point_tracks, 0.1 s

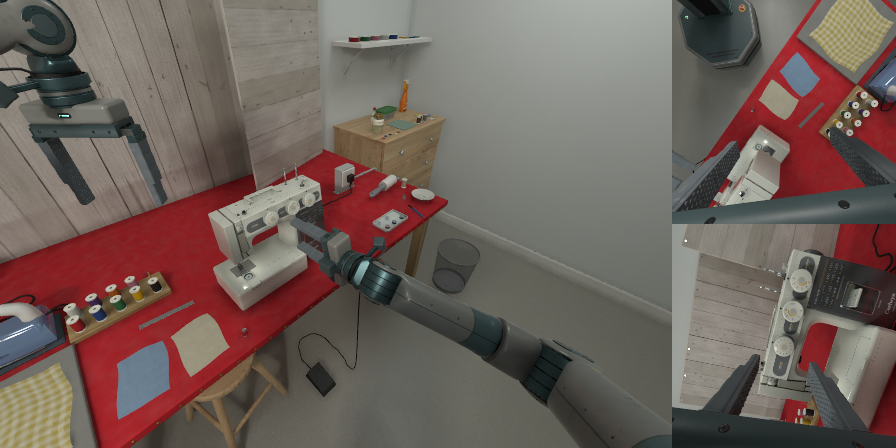R -93 29 719, -70 -35 62, 14 79 60, 68. L -395 -51 516, 0 80 60, -100 -1 1, 128. Camera 721, 0 -80 -60
0: (331.3, 253.3, 0.644)
1: (295.1, 220.5, 0.693)
2: (302.5, 246.7, 0.745)
10: (87.0, 130.8, 0.444)
11: (82.0, 195.3, 0.517)
12: (161.3, 195.9, 0.515)

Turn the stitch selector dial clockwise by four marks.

done
